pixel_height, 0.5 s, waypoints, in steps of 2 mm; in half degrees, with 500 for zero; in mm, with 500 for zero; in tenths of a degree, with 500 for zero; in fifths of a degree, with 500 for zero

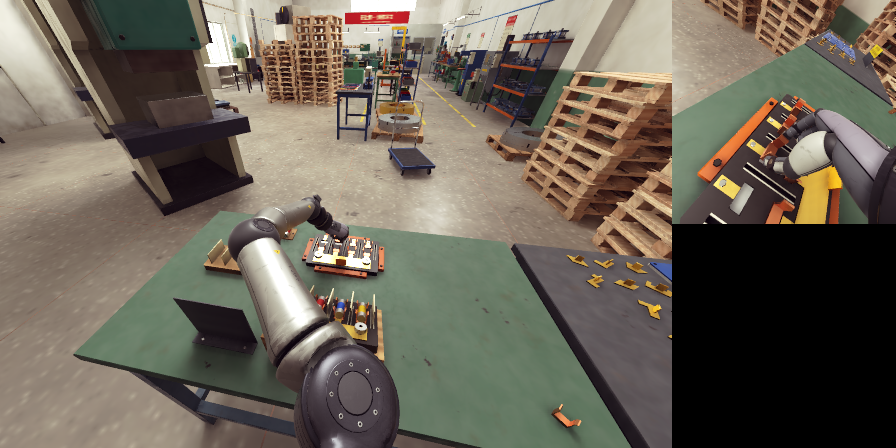R 11 555 626, -2 94 35, 98 8 -18, 13, tips 13 20 105, 13 55 106, 6 38 53, -9 35 47. Base. Head -80 38. Camera 1457, 0 62 79, 100 0 0

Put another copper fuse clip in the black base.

R338239447500500500487t501512497i502488497m500500500r500501499 B500500500
